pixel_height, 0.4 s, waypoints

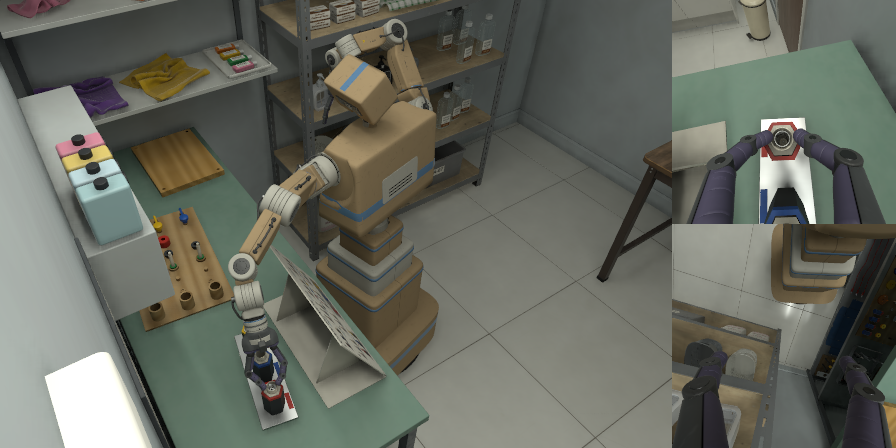R 0 1162 1891, 0 100 0, -68 0 -73, 126, tips 0 -74 146, 0 74 147. L -177 1276 778, 20 81 -55, -94 0 -35, 22, tips 0 19 146, 0 -20 146. Base. Camera 1400, 0 68 73, 100 1 0

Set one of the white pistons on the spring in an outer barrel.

R337112238i500500500 L269381127500500500508t500505500i500497500 B500500500
